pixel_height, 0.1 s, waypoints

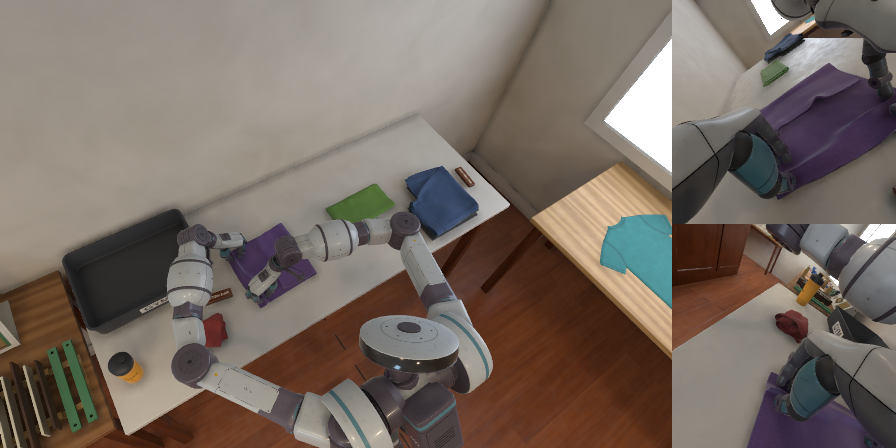R -152 1523 642, -2 100 -1, -85 -3 -52, 14, tips 21 39 153, 30 73 155, 6 75 154. L -278 1522 816, 4 100 2, -81 4 -58, 18, tips 21 -35 154, 30 -71 155, 6 -75 155. Base. Camera 1546, 7 84 54, 100 -8 0

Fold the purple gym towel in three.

R263295021499500501493t500503500i500493499m500495500 L236254019500500499489t500495499i500507499m500505500 B500500500
